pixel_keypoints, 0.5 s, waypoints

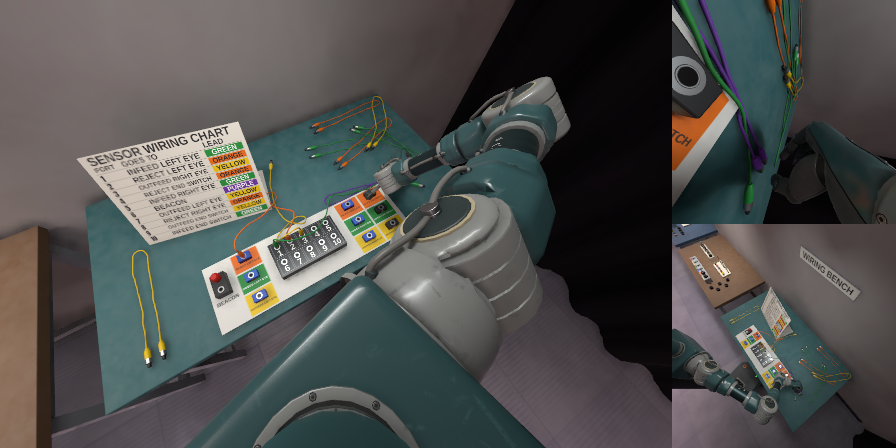R 263 -197 838, 74 9 66, -27 -87 42, 12, tips 15 28 124, 16 66 125, 6 43 74, -10 40 66, -21 39 60. Base. Head -44 64. Camera 721, 0 -44 -90

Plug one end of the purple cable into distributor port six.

R555414505574427513572420506t500501500i500498500m500500501r500500499l501500500 B500499500 E504499
